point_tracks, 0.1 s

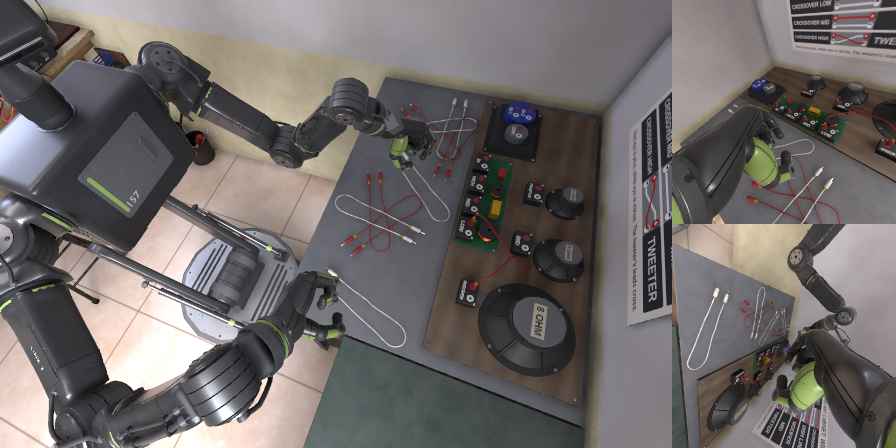R 10 131 531, 82 19 54, -19 -80 57, 10, tips 17 29 106, 18 65 107, 6 44 74, -10 40 66, -21 39 60. L 176 -129 730, 31 71 64, -82 53 -20, 10, tips 17 -29 106, 17 -65 107, 7 -44 74, -10 -41 66, -21 -39 59. Base. Camera 807, -9 -46 -88
0: (271.6, 300.6, 0.466)
1: (342.9, 314.3, 0.523)
2: (339.0, 296.4, 0.540)
3: (0.017, 0.029, 0.106)
4: (0.018, 0.065, 0.107)
5: (0.006, 0.044, 0.074)
6: (-0.010, 0.040, 0.066)
7: (-0.021, 0.039, 0.060)
10: (405.7, 113.9, 0.653)
11: (409.8, 167.5, 0.727)
12: (420.5, 160.6, 0.733)
13: (0.017, -0.029, 0.106)
14: (0.017, -0.065, 0.107)
15: (0.007, -0.044, 0.074)
16: (-0.010, -0.041, 0.066)
17: (-0.021, -0.039, 0.059)
base: (0.000, 0.000, 0.000)

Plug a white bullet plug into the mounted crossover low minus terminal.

0: (273.4, 299.3, 0.468)
1: (344.4, 313.3, 0.524)
2: (340.4, 295.4, 0.541)
4: (0.018, 0.066, 0.107)
10: (406.7, 113.8, 0.655)
11: (410.7, 167.3, 0.729)
12: (421.2, 160.5, 0.735)
16: (-0.010, -0.041, 0.065)
17: (-0.021, -0.040, 0.059)
base: (-0.011, -0.017, 0.000)
